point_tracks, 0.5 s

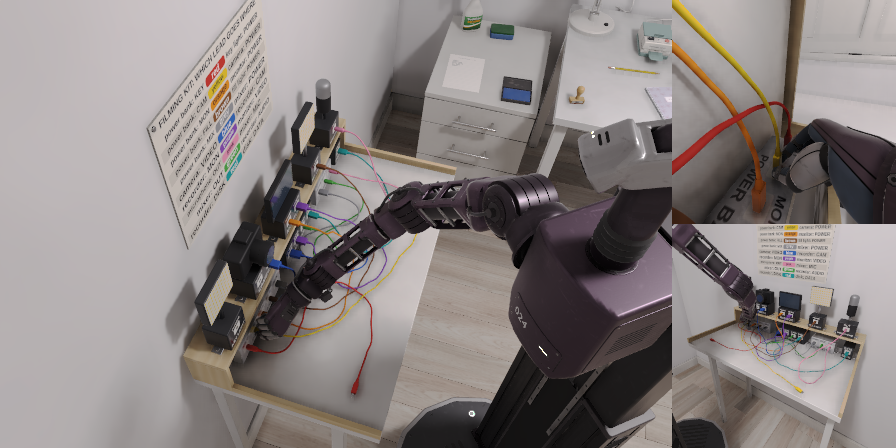R -176 242 1370, -77 29 57, -16 78 -61, 0, tips 12 33 103, 14 52 105, 6 38 53, -8 36 47, -18 35 43. Base. Camera 2048, 0 -62 -78
0: (297.1, 316.9, 1.301)
1: (260.2, 323.4, 1.376)
2: (258.2, 331.0, 1.364)
3: (0.012, 0.033, 0.103)
4: (0.014, 0.052, 0.105)
5: (0.006, 0.038, 0.053)
6: (-0.008, 0.036, 0.047)
7: (-0.018, 0.035, 0.043)
base: (0.000, 0.000, 0.000)

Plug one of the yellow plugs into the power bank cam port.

0: (294.0, 317.4, 1.302)
1: (257.7, 322.8, 1.378)
2: (255.2, 330.2, 1.366)
3: (0.011, 0.061, 0.088)
4: (0.020, 0.016, 0.083)
